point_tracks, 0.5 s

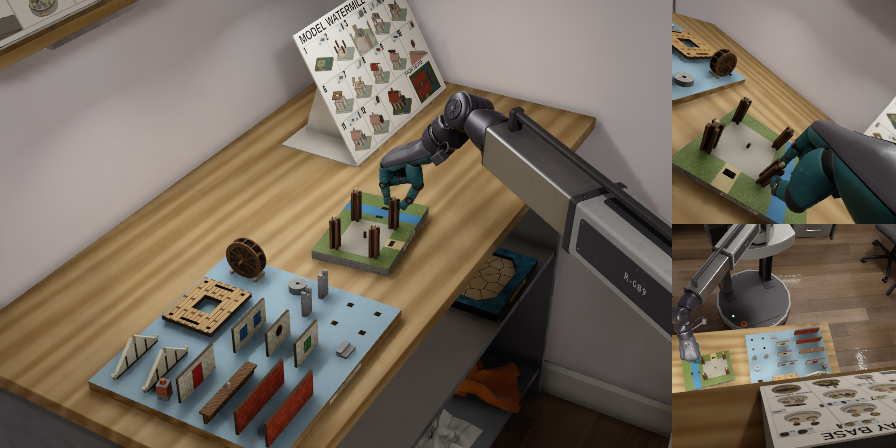R 114 -42 1900, -5 86 51, -89 -27 36, 0, tips 16 35 121, 16 66 122, 7 33 70, -8 29 65, -17 31 56. Base. Camera 1954, -2 -83 -56
0: (401.9, 142.0, 1.838)
1: (401.4, 201.5, 1.896)
2: (391.5, 198.7, 1.904)
3: (0.016, 0.035, 0.121)
4: (0.016, 0.066, 0.122)
5: (0.007, 0.033, 0.070)
6: (-0.008, 0.029, 0.065)
7: (-0.017, 0.031, 0.056)
base: (0.000, 0.000, 0.000)

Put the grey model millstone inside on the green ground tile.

0: (401.9, 142.0, 1.838)
1: (403.9, 202.2, 1.894)
2: (389.1, 198.0, 1.905)
3: (0.015, 0.027, 0.121)
4: (0.015, 0.070, 0.122)
5: (0.006, 0.035, 0.083)
6: (-0.009, 0.029, 0.074)
7: (-0.018, 0.032, 0.064)
